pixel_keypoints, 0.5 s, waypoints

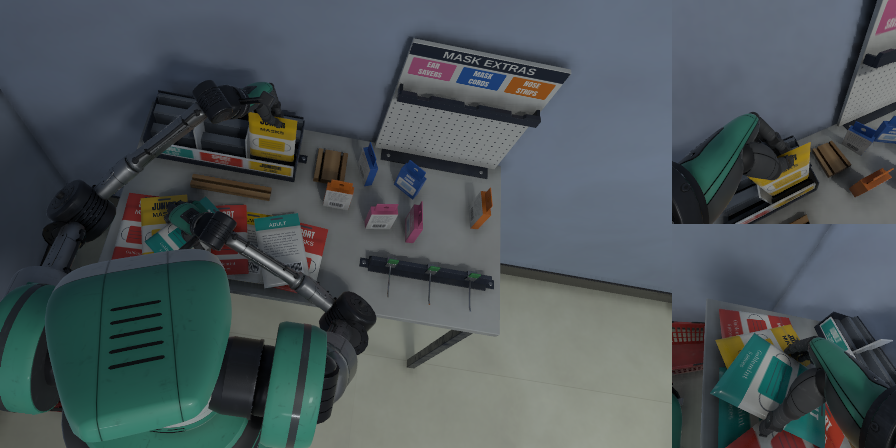R -354 27 1267, -18 40 90, -69 -70 18, 96, tips 15 -17 121, 21 105 124, 4 108 125, -13 106 121, -28 104 102. L -130 -235 1211, 35 45 82, -20 89 -40, 0, tips 15 -38 125, 20 -50 125, 5 -50 124, -12 -49 122, -28 -49 109. Base. Camera 2043, 13 -40 -91

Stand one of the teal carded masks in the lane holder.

R347486507365543506336494506t500521506i500494502m500493502r500495501l500496503 L417303525441361522443347524t502477491i500509496m500503499r500503499l500499500 B500500500
